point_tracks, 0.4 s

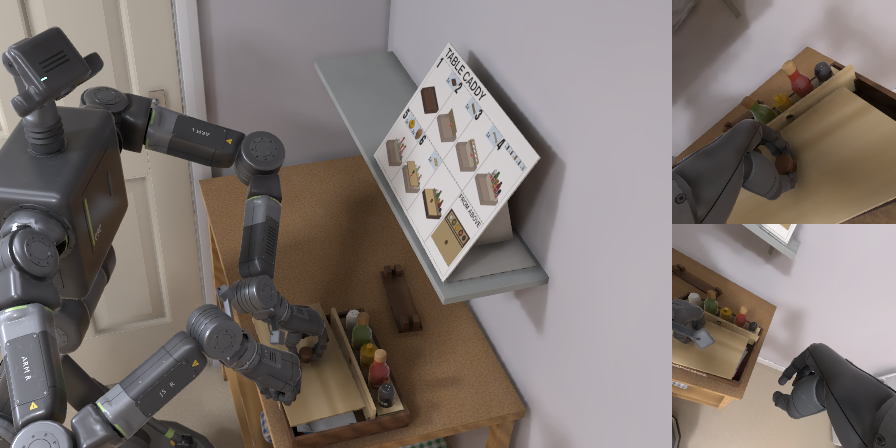R -104 295 1542, -8 71 70, 99 -2 13, 3, tips 15 34 124, 16 60 125, 7 44 74, -10 40 66, -21 39 60. L -61 275 1855, -2 76 64, -95 20 -26, 19, tips 15 -26 125, 24 -60 125, 6 -60 125, -10 -40 66, -21 -39 59. Base. Camera 1468, 2 -77 -64
0: (277.6, 349.4, 1.458)
1: (269.0, 391.3, 1.541)
2: (281.9, 390.8, 1.544)
3: (0.015, 0.034, 0.124)
4: (0.016, 0.060, 0.125)
5: (0.007, 0.044, 0.074)
6: (-0.010, 0.040, 0.066)
7: (-0.021, 0.039, 0.060)
10: (306.0, 313.7, 1.778)
11: (297.3, 355.6, 1.850)
12: (314.9, 351.3, 1.860)
13: (0.015, -0.026, 0.125)
14: (0.024, -0.060, 0.125)
15: (0.006, -0.060, 0.125)
16: (-0.010, -0.040, 0.066)
17: (-0.021, -0.039, 0.059)
base: (0.000, 0.000, 0.000)

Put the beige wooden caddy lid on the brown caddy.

0: (277.6, 349.5, 1.458)
1: (268.9, 391.4, 1.541)
2: (282.1, 390.9, 1.544)
4: (0.015, 0.060, 0.126)
7: (-0.021, 0.039, 0.059)
10: (306.0, 313.7, 1.778)
11: (301.4, 354.6, 1.853)
12: (310.7, 352.4, 1.858)
13: (0.016, -0.039, 0.121)
14: (0.023, -0.054, 0.124)
15: (0.006, -0.056, 0.123)
16: (-0.010, -0.040, 0.062)
17: (-0.020, -0.039, 0.056)
